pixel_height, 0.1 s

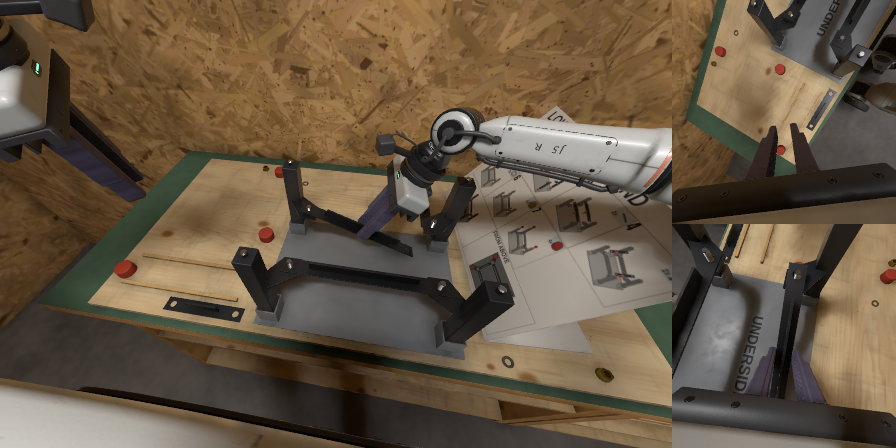R 63 410 349, -44 89 5, 10 0 99, 28. L -288 220 268, -3 97 23, 44 23 -87, 22. Base. Head 9 49. Camera 505, 0 75 66, 100 0 0

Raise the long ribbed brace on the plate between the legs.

R364226095500500500472 B500500500
